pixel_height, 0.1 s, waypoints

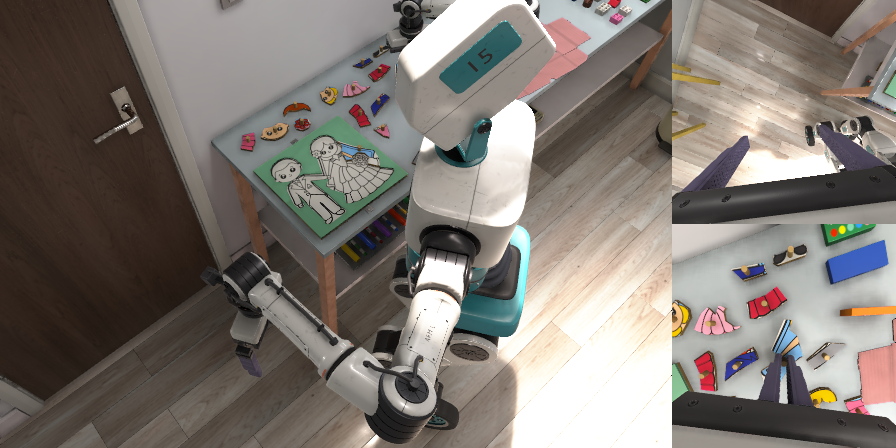R 194 1238 1365, 0 100 0, 97 0 25, 10. L -156 1038 410, 0 100 0, 28 0 96, 128. Base. Camera 1304, -2 84 54, 100 2 0

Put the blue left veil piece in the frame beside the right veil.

R385097071500490499490 L267337266 B500500500
